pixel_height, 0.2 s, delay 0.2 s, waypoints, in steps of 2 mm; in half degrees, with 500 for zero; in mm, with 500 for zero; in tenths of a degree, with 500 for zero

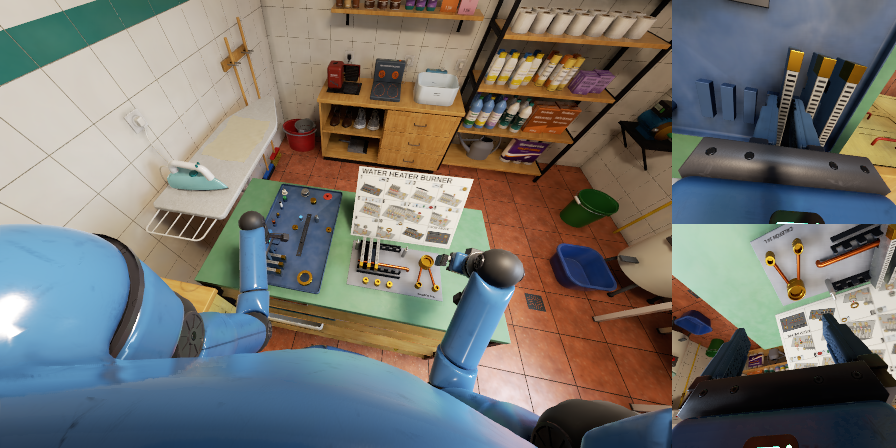R 353 611 269, 16 90 40, -93 0 36, 94. L -265 803 405, 0 100 0, -18 0 -98, 19. Base. Camera 1718, 0 82 57, 100 0 0

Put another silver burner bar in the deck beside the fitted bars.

R456266553499499500500 L268254457500500500484 B500500500
